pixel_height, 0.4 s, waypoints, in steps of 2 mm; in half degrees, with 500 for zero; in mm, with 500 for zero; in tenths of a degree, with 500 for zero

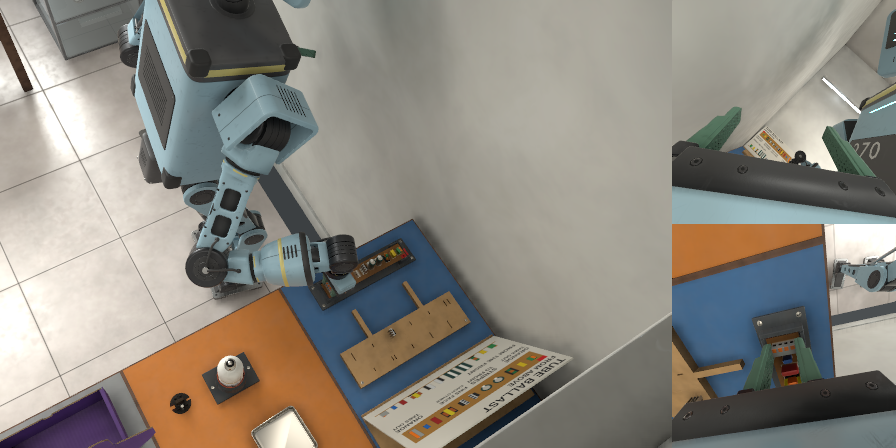R 192 1619 644, -1 100 0, -53 0 85, 29. L 74 1434 1255, 70 -49 -52, -71 -54 -45, 110. Base. Camera 2464, 11 88 45, 99 -13 0

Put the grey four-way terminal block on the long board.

R330286420500500499515 L296051515 B500500500
